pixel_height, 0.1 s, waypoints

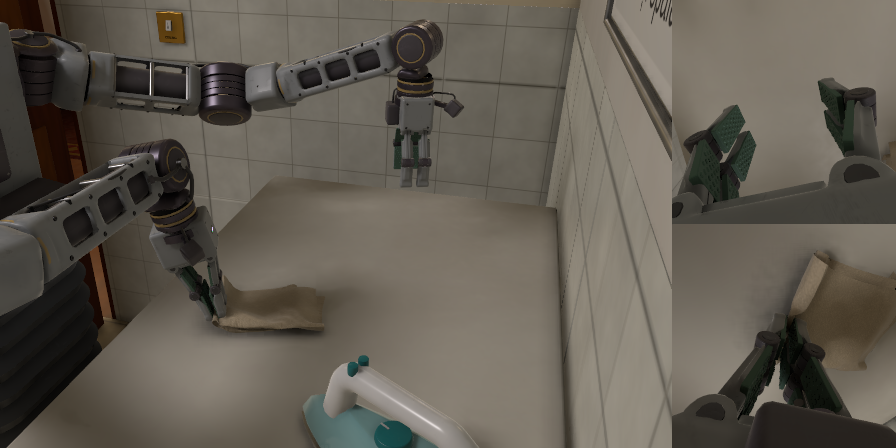R -188 546 805, 26 97 3, 96 -26 11, 6. L 138 445 1087, 0 100 0, 6 0 -100, 76. Camera 584, 0 46 89, 100 0 0

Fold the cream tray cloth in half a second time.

R210303035500500500499 L410170139500500499500
